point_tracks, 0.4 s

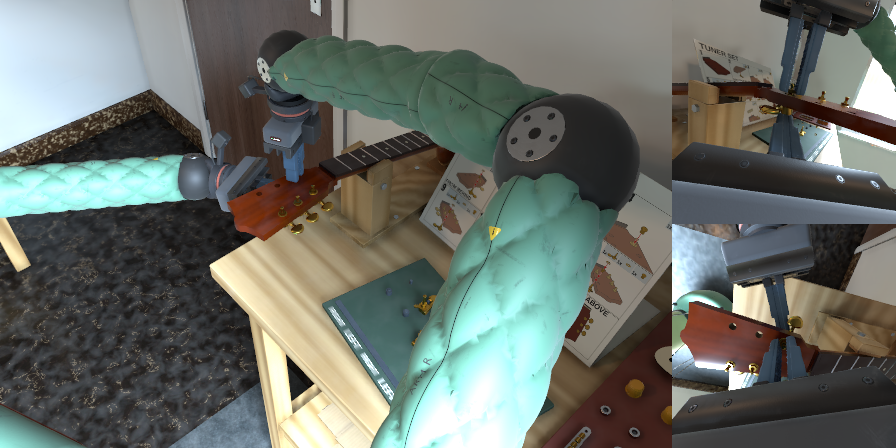R -70 -90 1066, 0 71 71, 37 -66 66, 9. L -79 -56 1106, 90 16 -41, -41 65 -64, 0. Base. Camera 1719, -1 -70 -71
0: (290.0, 110.7, 0.982)
1: (290.1, 175.2, 1.057)
2: (297.3, 164.8, 1.076)
10: (232.7, 181.7, 1.155)
11: (287.1, 194.4, 1.100)
12: (292.3, 187.3, 1.113)
base: (0.000, 0.000, 0.000)

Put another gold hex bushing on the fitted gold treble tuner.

0: (289.7, 111.5, 0.982)
1: (290.7, 173.9, 1.061)
2: (297.1, 167.3, 1.073)
10: (233.0, 180.6, 1.154)
11: (287.3, 192.5, 1.098)
12: (292.5, 185.5, 1.110)
